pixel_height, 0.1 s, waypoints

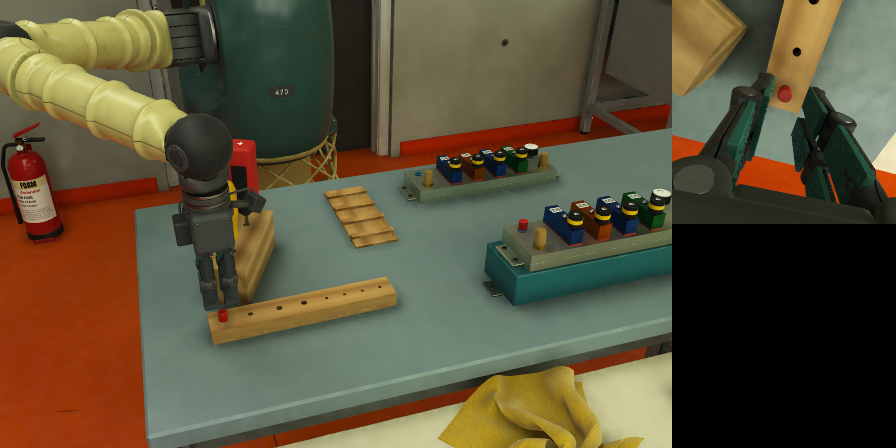R -187 592 792, -1 100 1, 30 1 -95, 28. Base. Camera 677, -1 52 85, 100 2 0

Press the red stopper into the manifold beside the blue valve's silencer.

R219298065 B500500500
